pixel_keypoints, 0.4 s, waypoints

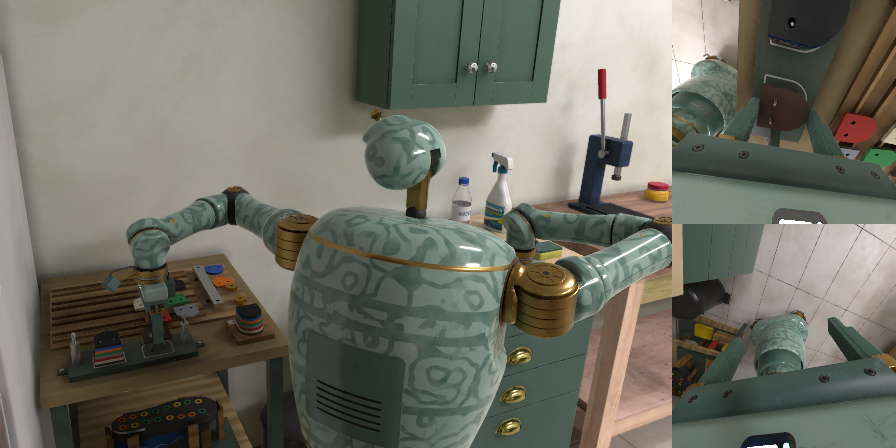R 413 195 1382, -2 94 33, 87 18 -46, 110. L -392 230 1278, -2 95 32, -42 -30 86, 62. Base. Camera 1564, 2 -94 -33

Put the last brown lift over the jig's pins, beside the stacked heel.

R680552500 L317601508318663505323687510 B500500500
